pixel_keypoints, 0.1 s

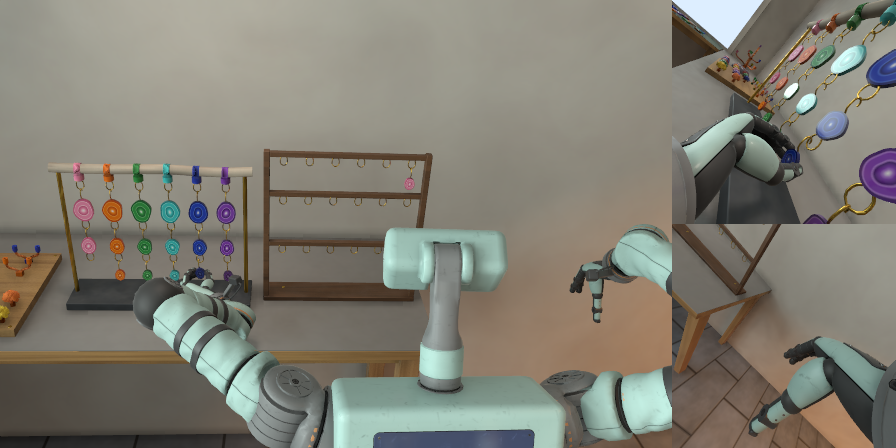R 491 154 1231, -6 88 46, -8 -47 88, 81, tips 13 -10 103, 18 89 104, 3 90 105. L -328 119 1505, -7 -47 88, 100 1 9, 17, tips 13 -23 105, 19 -52 106, 3 -52 105. Base. Camera 1707, 6 -88 -47

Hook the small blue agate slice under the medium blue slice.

R762537500758638500736594500 L357613504368571503359571504t502485496i499511496m500503499
